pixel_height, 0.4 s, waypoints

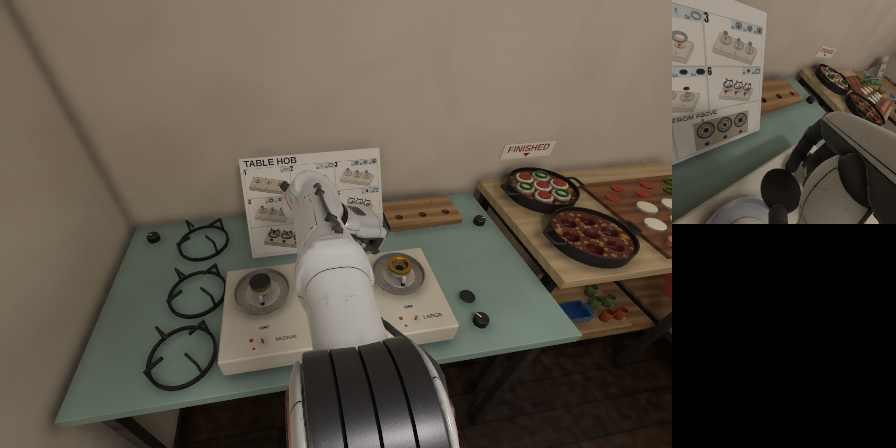R 38 614 577, -4 100 5, 80 0 60, 30, tips 22 32 157, 23 102 159, 9 64 89, -14 61 79, -31 59 73. Base. Camera 762, 0 67 74, 100 0 0

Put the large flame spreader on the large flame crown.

R388256148500523500485t500507498i501493498m500500500r500500500l501500501 B500500500
